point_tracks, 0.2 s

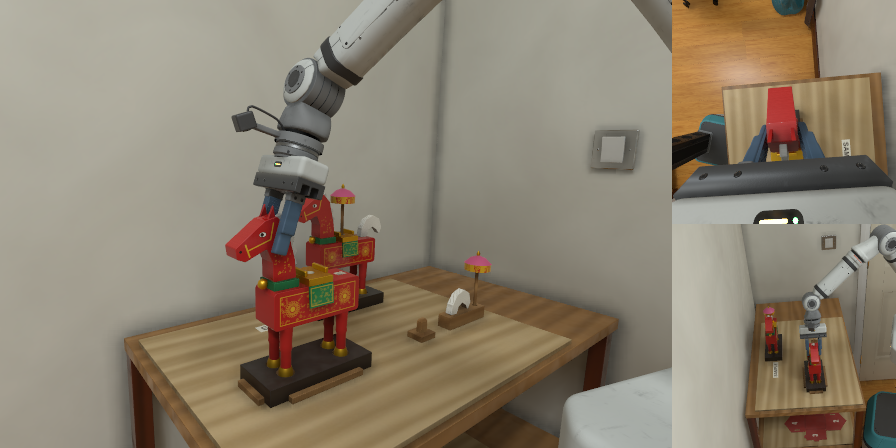R -90 26 593, -27 96 -4, -63 -15 76, 39. Camera 1177, 2 -98 -17
0: (293.6, 159.5, 0.597)
1: (281.7, 245.6, 0.570)
2: (260.0, 238.0, 0.615)

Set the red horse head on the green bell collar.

0: (293.6, 159.4, 0.597)
1: (282.7, 245.9, 0.568)
2: (259.0, 237.6, 0.617)
